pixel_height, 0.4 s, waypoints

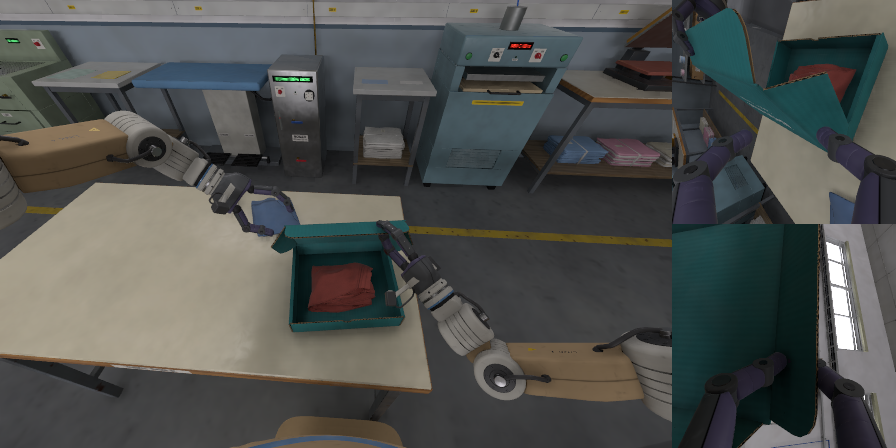R 95 385 365, -55 -24 80, -1 -95 -30, 0, tips 0 -5 144, 0 11 146. L -135 411 419, 75 67 -3, -65 71 -28, 62, tips 0 40 146, 0 -39 147. Base. Camera 676, 0 71 70, 100 0 0

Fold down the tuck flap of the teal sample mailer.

R379220296501500500500t500518490i500463473 L277215268496499500501t500500500i500500500 B500499500
